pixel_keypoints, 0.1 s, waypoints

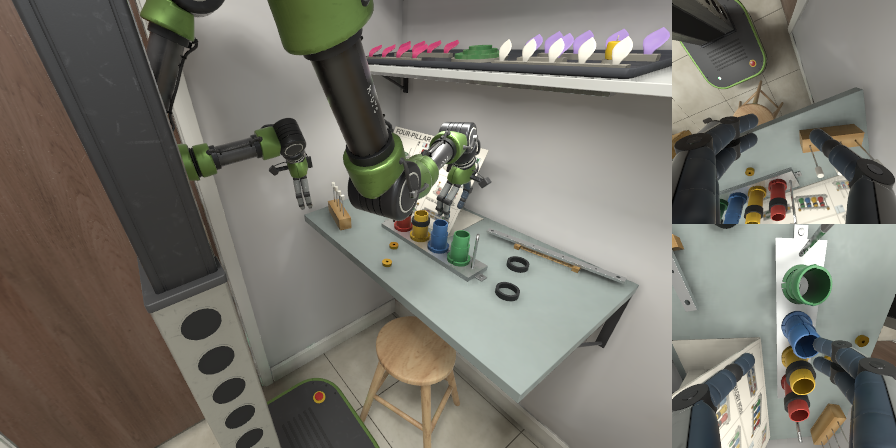R 343 -46 950, -4 84 54, -78 31 -54, 64, tips 0 -41 145, 12 40 147, -12 39 146. L -95 -81 1014, 14 80 58, -9 -57 82, 56, tips 0 37 145, 12 -36 147, -12 -37 147. Base. Camera 1484, -8 -85 -52

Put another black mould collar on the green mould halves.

R668436442662492436643498448t500500500i500500500 L461408501469452497469468505t500500500i500500500m500500500 B500500500
